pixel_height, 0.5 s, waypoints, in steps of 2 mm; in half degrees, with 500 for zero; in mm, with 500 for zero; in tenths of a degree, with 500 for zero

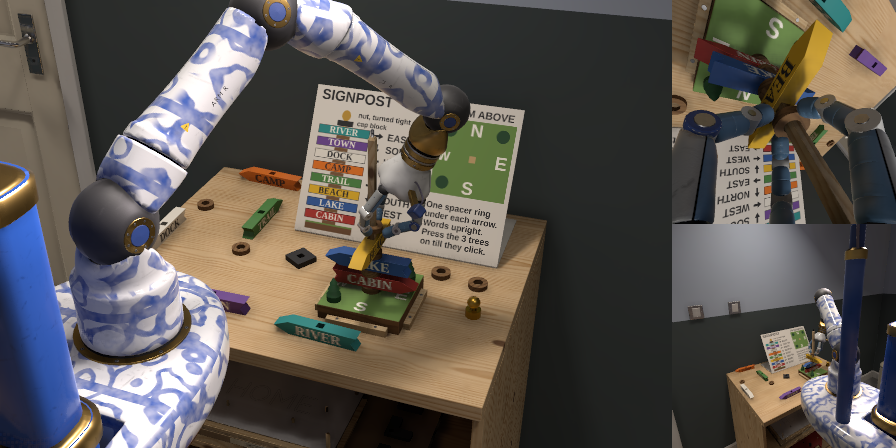R 58 742 1250, -40 90 15, -84 -43 33, 29, tips 0 -19 143, 22 9 146, -22 8 145. Base. Camera 1666, -1 51 86, 100 2 0

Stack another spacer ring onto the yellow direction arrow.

R377233453500500499523t500487503i508509501m492510501 B500500500
